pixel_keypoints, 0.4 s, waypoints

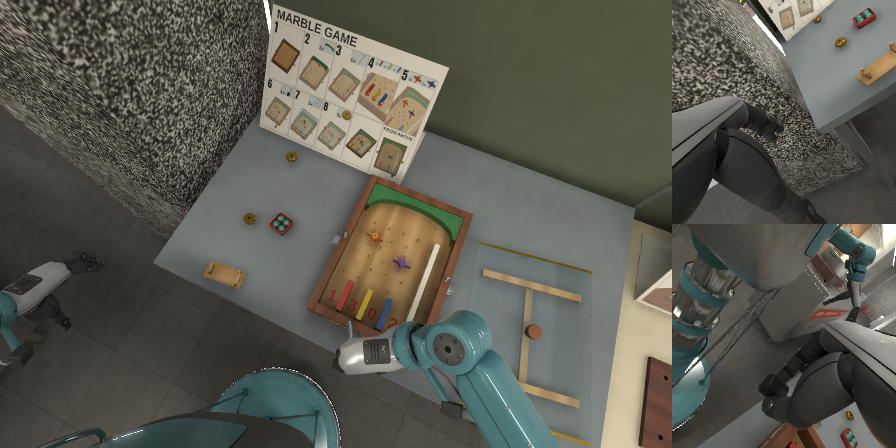R 29 240 621, -15 39 91, -99 -3 -15, 9, tips 15 30 124, 15 63 125, 7 45 62. L -485 134 678, -1 40 92, -23 89 -39, 96, tips 15 12 123, 21 -106 124, 4 -106 125. Base. Camera 808, 1 -40 -92

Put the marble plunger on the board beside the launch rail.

R585761528561752523550747527t501513496i502487496m500500500 L198579500230648500261560500 B500500500
